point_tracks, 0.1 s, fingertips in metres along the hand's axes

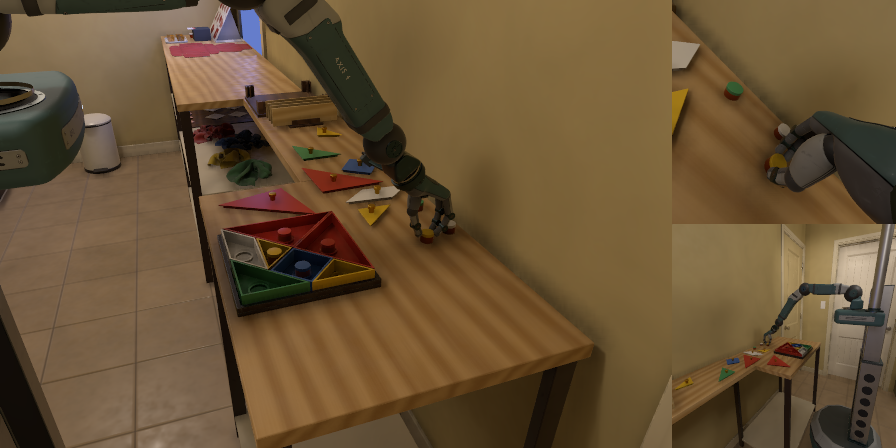R 185 10 1026, 1 88 48, 92 -19 33, 21, tips 15 30 124, 21 66 125, 4 65 125. Base. Camera 532, -1 -88 -48
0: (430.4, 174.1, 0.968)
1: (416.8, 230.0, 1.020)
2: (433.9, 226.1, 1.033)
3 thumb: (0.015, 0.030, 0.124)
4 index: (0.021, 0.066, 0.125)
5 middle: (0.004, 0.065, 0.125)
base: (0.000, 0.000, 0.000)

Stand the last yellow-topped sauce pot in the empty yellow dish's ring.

0: (430.9, 167.8, 0.962)
1: (420.5, 223.7, 1.016)
2: (431.4, 221.4, 1.024)
3 thumb: (0.016, 0.036, 0.123)
4 index: (0.020, 0.063, 0.125)
5 middle: (0.004, 0.062, 0.124)
